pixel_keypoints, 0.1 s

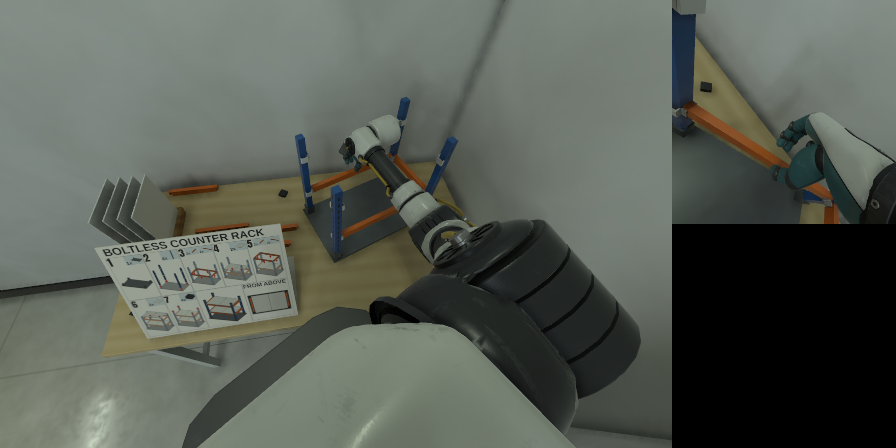R 56 -198 892, 1 53 85, -49 -74 47, 28, tips 15 25 125, 23 68 125, 7 69 126, -10 41 65, -22 39 59. Base. Head -38 57. Camera 809, 0 -54 -84

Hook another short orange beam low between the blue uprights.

R518363496521416493511399499t500500500i500500500r500500500l500500500 B500500500 E500499
